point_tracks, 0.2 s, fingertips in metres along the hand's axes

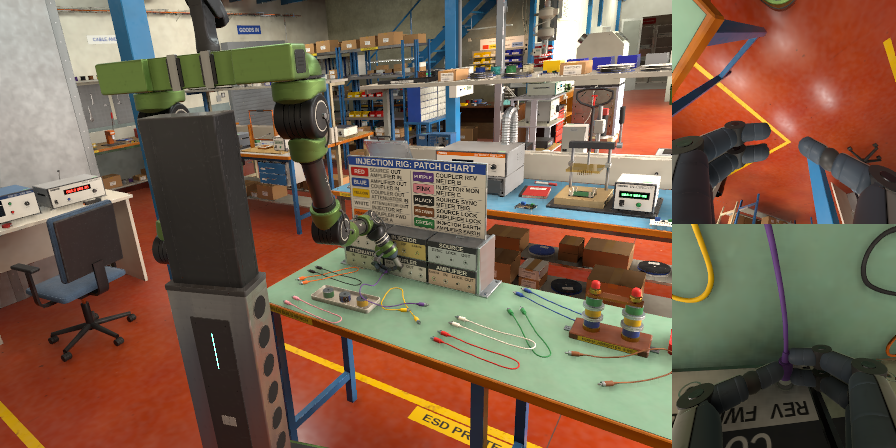R 206 193 1858, 10 83 55, -87 -19 45, 4, tips 0 -9 126, 12 12 130, -12 12 131. L -457 163 1870, 5 82 57, -99 11 -8, 26, tips 0 22 129, 12 -21 131, -12 -21 131. Base. Camera 838, -9 -94 -33
0: (385.2, 247.2, 1.792)
1: (389.2, 272.0, 1.853)
2: (383.8, 270.6, 1.863)
3 thumb: (0.000, -0.009, 0.126)
4 index: (0.012, 0.012, 0.130)
5 middle: (-0.012, 0.012, 0.131)
10: (215.8, 239.8, 1.801)
11: (215.8, 264.2, 1.868)
12: (227.4, 262.8, 1.871)
13 thumb: (0.000, 0.022, 0.129)
14 index: (0.012, -0.021, 0.131)
15 middle: (-0.012, -0.021, 0.131)
base: (0.000, 0.000, 0.000)

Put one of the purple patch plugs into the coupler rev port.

0: (386.7, 245.4, 1.801)
1: (390.3, 269.9, 1.862)
2: (385.7, 268.7, 1.871)
3 thumb: (0.000, 0.008, 0.113)
4 index: (0.012, -0.006, 0.119)
5 middle: (-0.012, -0.007, 0.118)
10: (215.9, 239.7, 1.801)
11: (215.9, 264.2, 1.868)
12: (227.5, 262.8, 1.872)
